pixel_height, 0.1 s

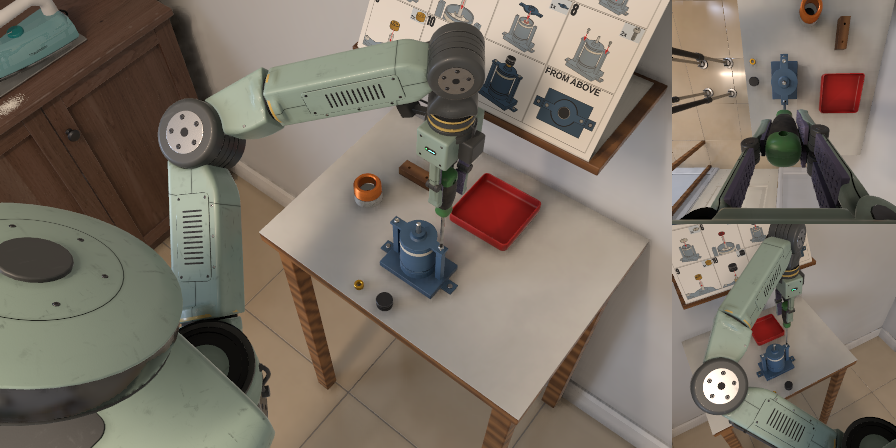R 88 788 623, -2 100 1, 68 1 74, 31. Base. Camera 1064, -8 81 58, 100 10 0

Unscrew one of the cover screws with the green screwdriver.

R444184281500504500470 B500500500
